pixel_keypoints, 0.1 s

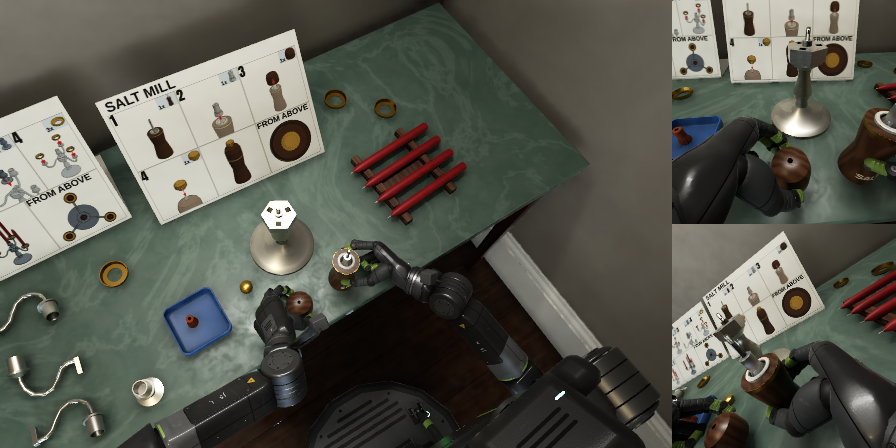R 18 94 1052, -94 27 19, -18 -90 40, 38, tips 16 20 124, 24 72 125, 7 74 125, -10 43 56, -22 42 51. L -81 167 1030, 35 -2 94, 71 66 -25, 48, tips 15 -12 124, 24 -75 125, 6 -75 125, -10 -40 61, -21 -40 55. Base. Camera 1055, 6 -41 -91

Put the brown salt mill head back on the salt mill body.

R563543500510580502506551497t504536488i497481494m499485495r500499500l500500500 L433627460470624466453596463t501481498i499510499m500509498r500500498l500500498 B500500500
